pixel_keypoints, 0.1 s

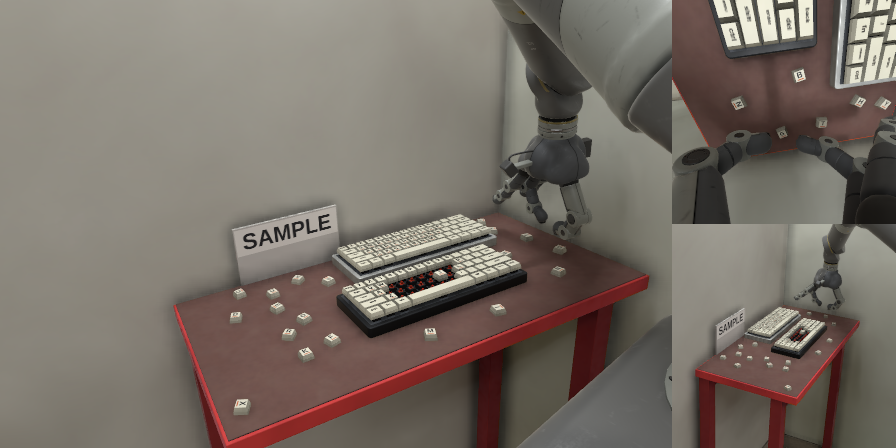R 385 3 925, 14 86 48, -27 -44 86, 29, tips 0 -27 158, 30 122 159, 0 25 160, -30 122 159. Camera 443, -8 -92 -38

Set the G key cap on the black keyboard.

R726419514729516518711502511t500499501i500503497m500500500r500503497
